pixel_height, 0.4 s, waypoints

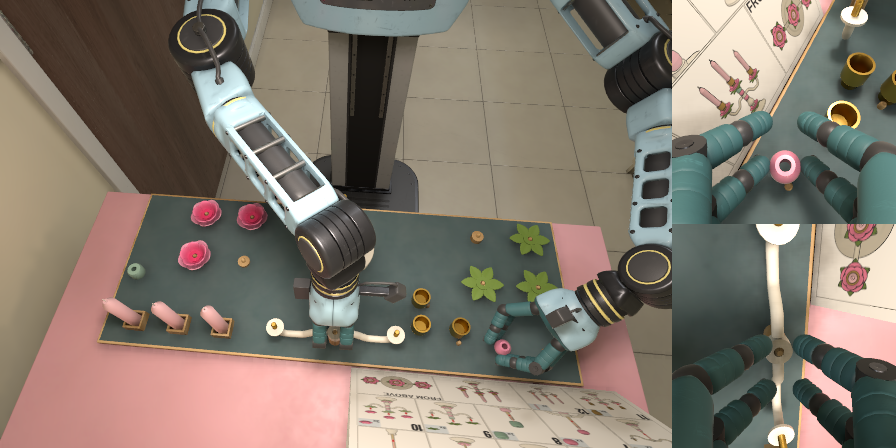R -6 608 160, -1 98 -17, -6 -17 -98, 13, tips 19 -15 131, 19 14 131, -19 14 131, -19 -13 131. L 249 628 132, -68 70 -25, -34 0 94, 16, tips 19 17 130, 19 -16 130, -19 -18 131, -19 20 131. Base. Camera 696, -1 87 48, 100 1 0

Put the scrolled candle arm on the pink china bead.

R334326085500500500515t500494500i500507500m500507500r500492500 L501346068500501500501t500500500i500500500m500502499r500498499 B500500500
